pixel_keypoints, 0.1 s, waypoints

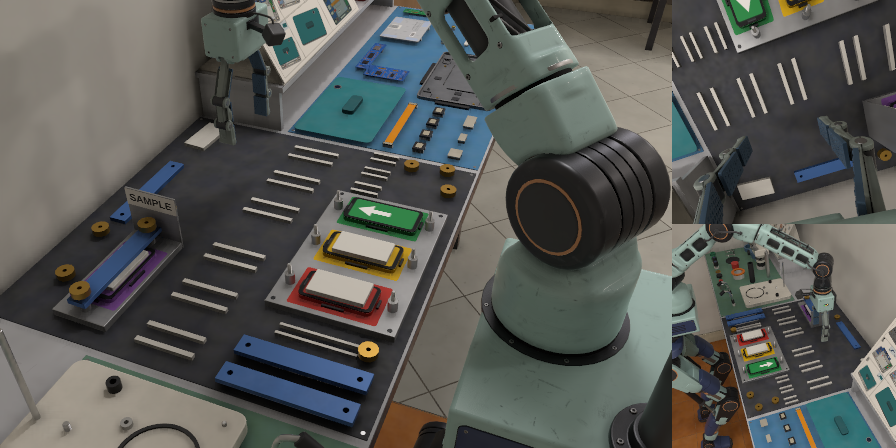R -149 -171 1109, 0 79 61, -43 55 -72, 95. Base. Camera 1477, 0 -79 -62

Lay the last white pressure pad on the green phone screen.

R392218523416299521379343523 B500500500
